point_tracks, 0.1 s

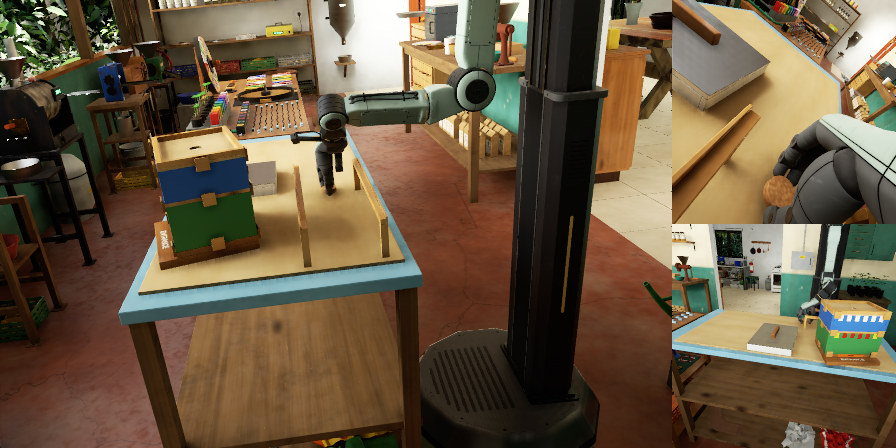R -22 -107 1512, 9 91 40, -11 -39 91, 34, tips 20 29 148, 30 82 150, 8 83 150, -14 49 71. Base. Camera 1403, -8 -91 -40
0: (323.0, 143.0, 1.464)
1: (328.1, 188.0, 1.488)
2: (326.3, 181.6, 1.537)
3: (0.020, 0.029, 0.148)
4: (0.030, 0.082, 0.150)
5: (0.008, 0.083, 0.150)
6: (-0.014, 0.049, 0.071)
base: (0.000, 0.000, 0.000)

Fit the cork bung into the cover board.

0: (322.1, 137.0, 1.457)
1: (327.0, 181.4, 1.487)
2: (325.7, 176.9, 1.523)
3: (0.021, 0.039, 0.146)
4: (0.030, 0.078, 0.149)
5: (0.008, 0.077, 0.148)
6: (-0.014, 0.050, 0.069)
